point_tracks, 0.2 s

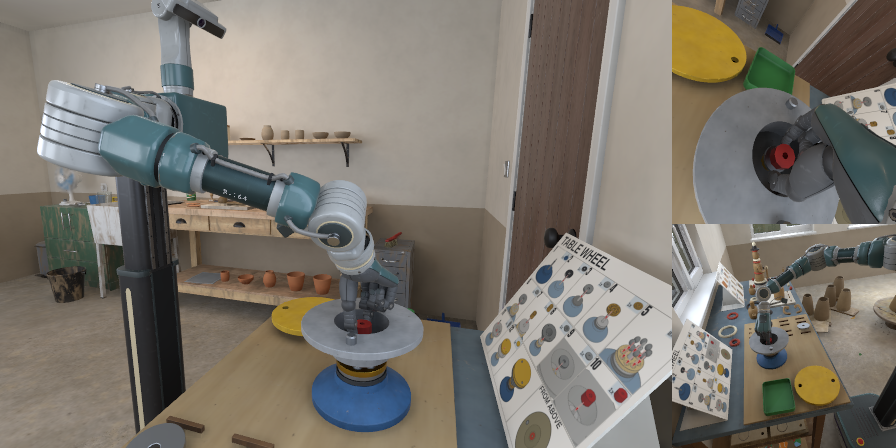R 39 168 557, -3 99 15, 53 -11 84, 21, tips 14 23 124, 15 74 125, 6 45 63, -11 43 56, -22 42 51. Base. Camera 400, 1 -99 -17
0: (361.8, 254.0, 0.538)
1: (352.7, 329.0, 0.539)
2: (364.3, 319.8, 0.574)
3: (0.014, 0.023, 0.124)
4: (0.015, 0.074, 0.125)
5: (0.006, 0.045, 0.063)
6: (-0.011, 0.043, 0.056)
7: (-0.022, 0.042, 0.051)
base: (0.000, 0.000, 0.000)

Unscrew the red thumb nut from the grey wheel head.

0: (361.7, 253.4, 0.538)
1: (349.3, 326.8, 0.545)
2: (368.6, 320.4, 0.570)
3: (0.014, 0.021, 0.124)
5: (0.006, 0.044, 0.066)
6: (-0.010, 0.043, 0.056)
7: (-0.021, 0.041, 0.052)
